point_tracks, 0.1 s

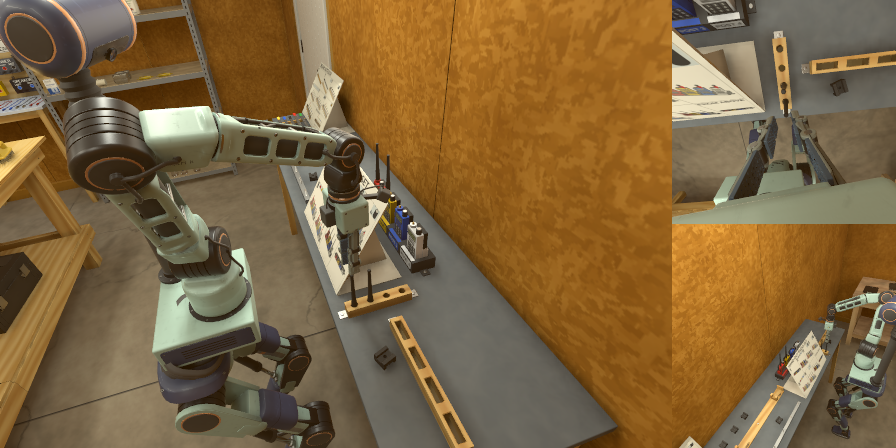R 32 85 805, 9 78 61, 43 53 -73, 26. Base. Camera 1590, -9 -79 -61
0: (345.4, 218.4, 0.732)
1: (344.5, 253.8, 0.822)
2: (353.6, 265.9, 0.789)
base: (0.000, 0.000, 0.000)

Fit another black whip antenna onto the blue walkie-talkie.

0: (346.7, 218.2, 0.733)
1: (345.4, 253.7, 0.823)
2: (355.0, 265.6, 0.790)
